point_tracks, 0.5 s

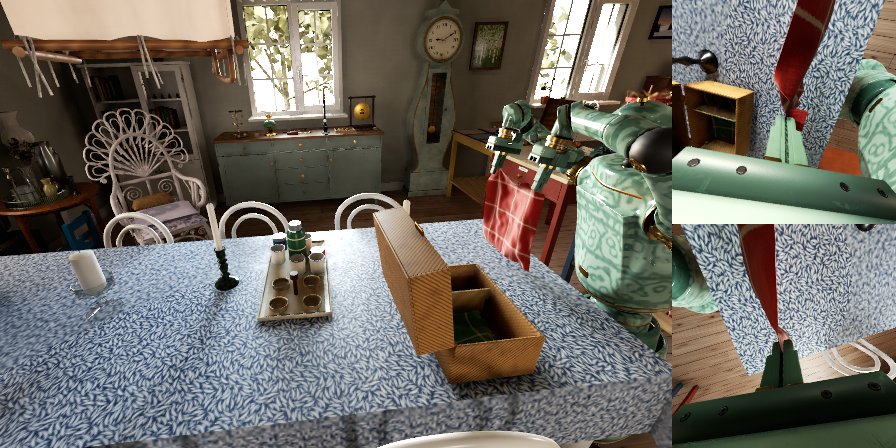R 600 -200 1194, -17 91 37, -98 -12 -16, 2. L 619 -113 973, -19 88 43, 98 15 14, 1. Base. Camera 683, -3 -90 -44
0: (506.0, 137.7, 1.149)
1: (496.7, 170.3, 1.196)
2: (491.5, 169.5, 1.192)
10: (555.4, 147.8, 0.922)
11: (539.4, 186.8, 0.974)
12: (533.2, 185.7, 0.971)
base: (0.000, 0.000, 0.000)

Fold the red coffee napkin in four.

0: (506.1, 135.9, 1.148)
1: (495.6, 168.1, 1.200)
2: (490.9, 167.4, 1.196)
10: (554.6, 149.9, 0.928)
11: (539.1, 188.6, 0.981)
12: (533.4, 187.7, 0.978)
